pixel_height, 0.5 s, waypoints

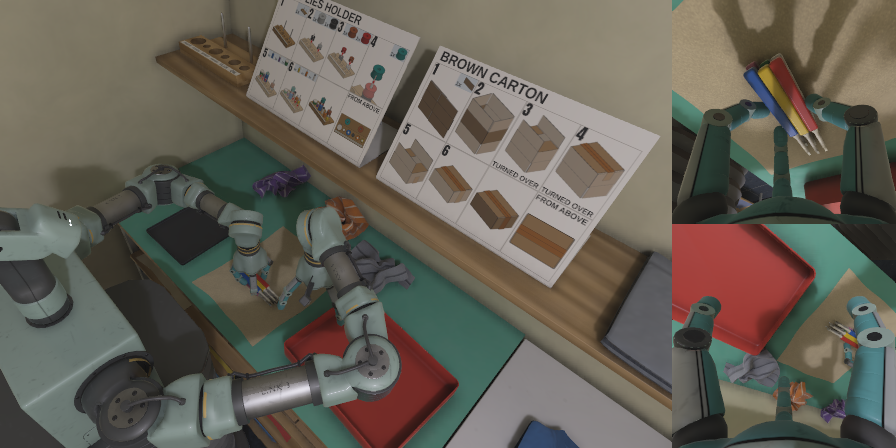R 5 850 586, 0 100 0, -71 0 70, 142, tips 0 -82 147, 71 41 147, -71 41 147. L -174 1013 744, 0 100 0, 71 0 71, 41, tips 0 36 147, 19 -16 144, -18 -16 144. Base. Camera 1043, 4 71 70, 100 -6 0

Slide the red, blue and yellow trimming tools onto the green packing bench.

R315297194500500500500 L252282031500500500520t500505499i512496501m487496501 B500500500
